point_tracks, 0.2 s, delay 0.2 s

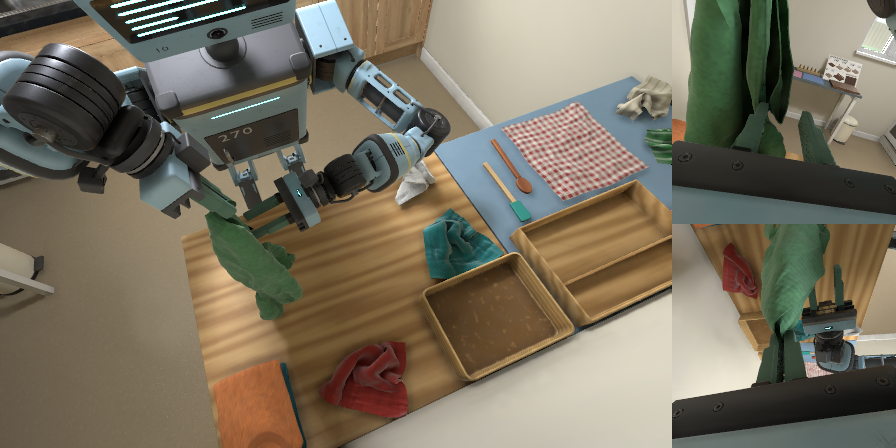R -162 -26 461, 41 43 80, -38 -71 58, 4. L -163 0 635, -88 47 -10, -47 -78 42, 37. Base. Camera 1704, -5 -47 -88
0: (152.0, 155.8, 0.365)
1: (225.5, 211.1, 0.454)
2: (222.6, 200.0, 0.468)
10: (306.5, 195.0, 0.646)
11: (248.6, 212.1, 0.646)
12: (258.7, 234.0, 0.623)
base: (0.000, 0.000, 0.000)

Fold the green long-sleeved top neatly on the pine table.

0: (152.1, 155.8, 0.365)
1: (225.6, 211.1, 0.454)
2: (222.7, 200.0, 0.468)
10: (302.9, 197.0, 0.646)
11: (245.0, 214.3, 0.646)
12: (255.1, 236.3, 0.622)
